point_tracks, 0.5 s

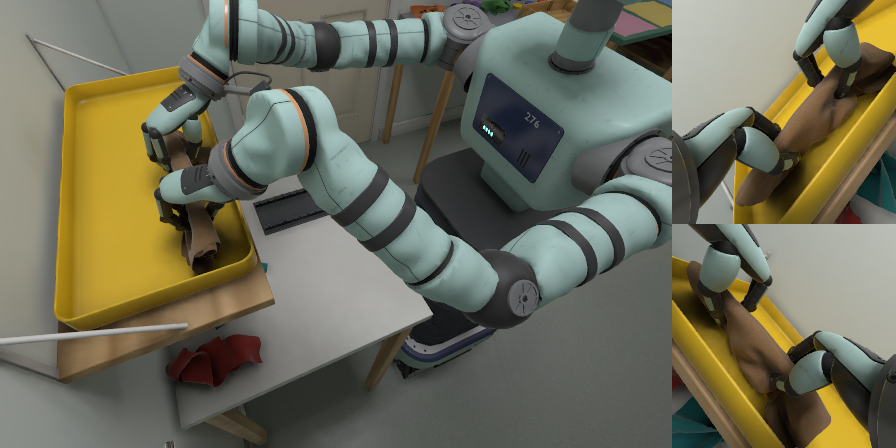R -226 -79 484, -17 74 65, -76 33 -57, 0, tips 15 33 103, 18 46 106, 4 40 104. L -184 -4 432, -27 54 80, 95 2 31, 0, tips 14 -28 104, 18 -42 105, 4 -40 103. Base. Camera 709, 3 -59 -80
0: (164.2, 83.7, 0.405)
1: (184.8, 166.2, 0.489)
2: (170.6, 169.5, 0.478)
3: (0.015, 0.033, 0.103)
4: (0.018, 0.046, 0.106)
5: (0.004, 0.040, 0.104)
10: (183.7, 154.1, 0.336)
11: (200.4, 219.8, 0.435)
12: (183.3, 219.4, 0.429)
13: (0.014, -0.028, 0.104)
14: (0.018, -0.042, 0.105)
15: (0.004, -0.040, 0.103)
base: (0.000, 0.000, 0.000)

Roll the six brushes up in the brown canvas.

0: (164.1, 86.0, 0.407)
1: (184.9, 167.9, 0.491)
2: (170.5, 171.3, 0.479)
3: (0.014, 0.039, 0.101)
4: (0.017, 0.036, 0.103)
5: (0.004, 0.038, 0.103)
10: (183.2, 155.3, 0.336)
11: (200.1, 220.7, 0.435)
12: (183.2, 220.2, 0.429)
13: (0.014, -0.037, 0.101)
14: (0.017, -0.037, 0.103)
15: (0.004, -0.039, 0.103)
